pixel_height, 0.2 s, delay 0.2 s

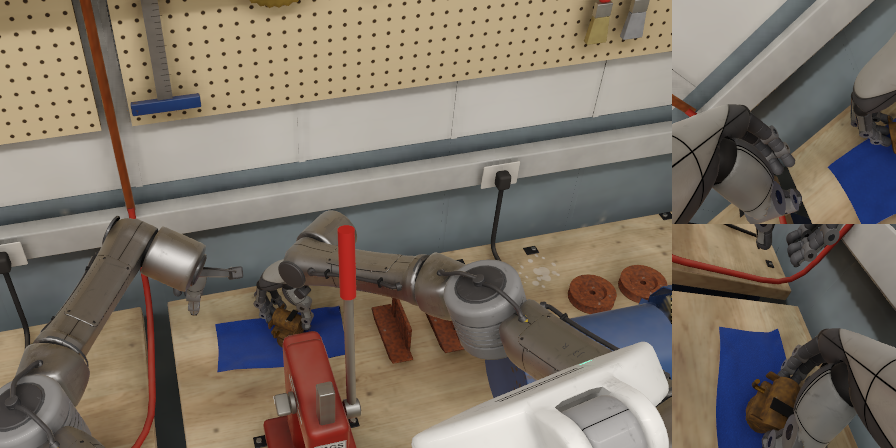R -89 1125 995, 12 99 -8, -86 15 48, 55, tips 12 13 134, 25 84 135, 7 85 135, -11 78 131. L -243 1035 962, -4 100 1, 17 2 -99, 26, tips 15 -30 134, 25 -71 136, 7 -72 135, -11 -72 131. Camera 1185, 0 67 74, 100 0 0

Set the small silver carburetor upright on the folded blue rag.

R286318060500500500518t499493500i500511500m500510500r500517500 L193298151500500500501t500500500i500500500m500500500r500500500
